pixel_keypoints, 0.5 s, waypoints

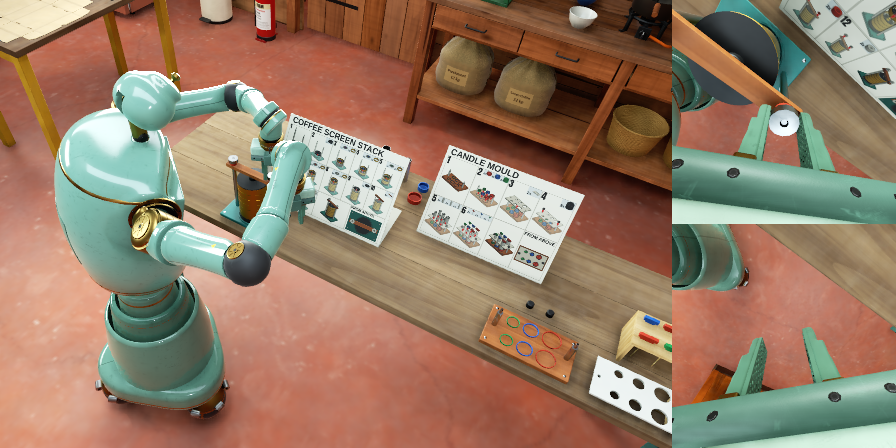R -116 -10 1358, -7 67 74, 96 -16 23, 40. L -189 -144 1569, -6 67 74, 100 8 1, 29. Base. Camera 1290, 7 -67 -74

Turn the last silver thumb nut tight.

R454442499443495500466490499 L435381500439429499433427501 B500500500
